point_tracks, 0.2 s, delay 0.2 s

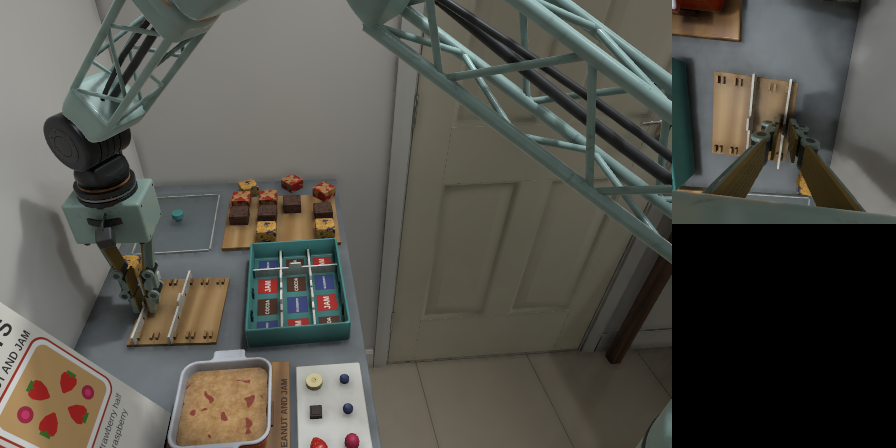R -362 141 885, 0 80 59, -100 2 -3, 16. Camera 677, 0 -81 -59
0: (127.0, 248.3, 0.814)
1: (153.3, 297.0, 0.886)
2: (134.0, 297.6, 0.885)

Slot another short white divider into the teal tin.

0: (127.1, 248.3, 0.814)
1: (149.0, 297.1, 0.885)
2: (138.3, 297.4, 0.885)
